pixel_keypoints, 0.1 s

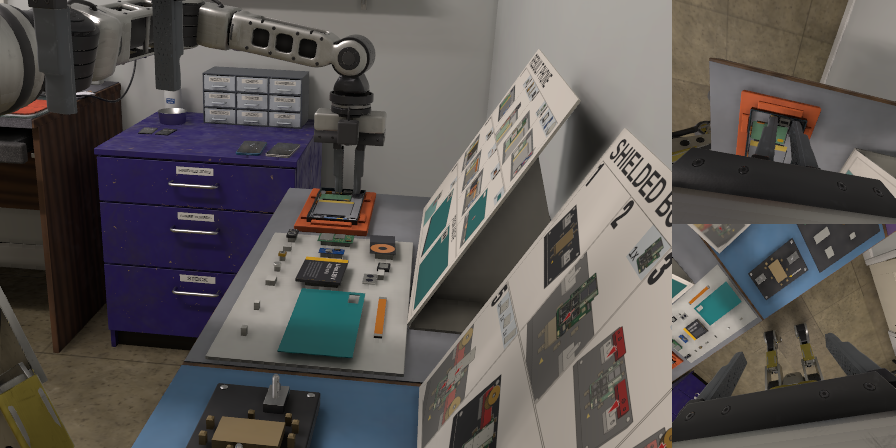R -170 -109 616, -3 94 33, -45 28 -85, 110. L 20 -64 1291, -3 94 33, 99 7 -10, 19. Base. Camera 394, 3 -94 -33

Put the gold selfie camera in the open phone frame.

L514327498
